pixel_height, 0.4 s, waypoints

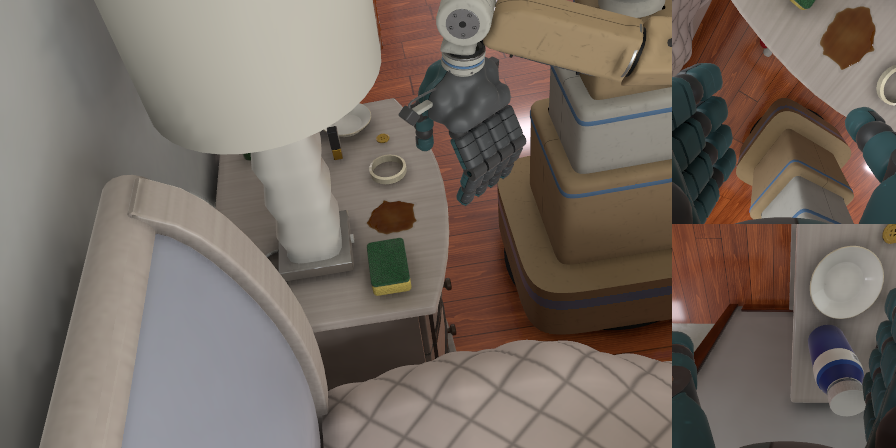R -174 769 1275, 0 100 0, 6 0 -100, 156, tips 0 -96 181, 43 93 184, 14 93 184, -14 93 184, -43 93 184. L 52 775 852, -11 99 2, -63 -8 77, 104, tips 0 69 181, 43 -61 184, 14 -61 184, -14 -61 184, -43 -61 184. Camera 947, -13 72 69, 98 18 0

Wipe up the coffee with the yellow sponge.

R319032178 L430187143505465506493t500496499i500504500m500504500r500504500l500504500
